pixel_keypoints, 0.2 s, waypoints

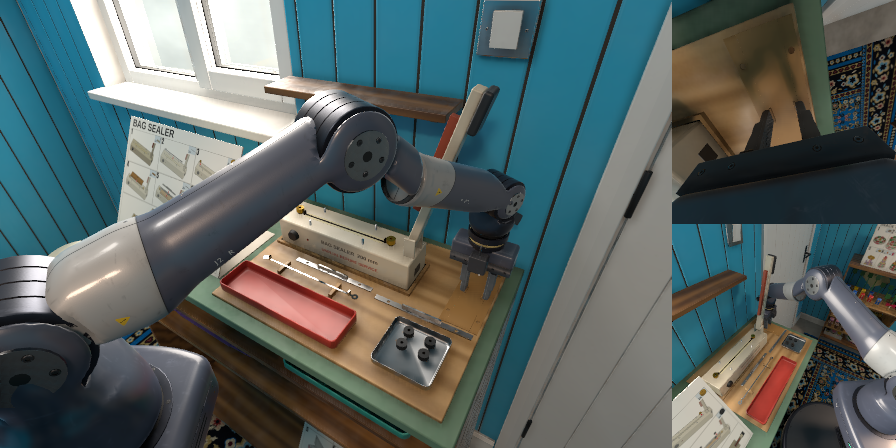R 283 130 775, 6 81 59, 83 29 -48, 35. Base. Camera 600, -6 -81 -59

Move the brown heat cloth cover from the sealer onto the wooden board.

R648525500622586503654604497 B500500500
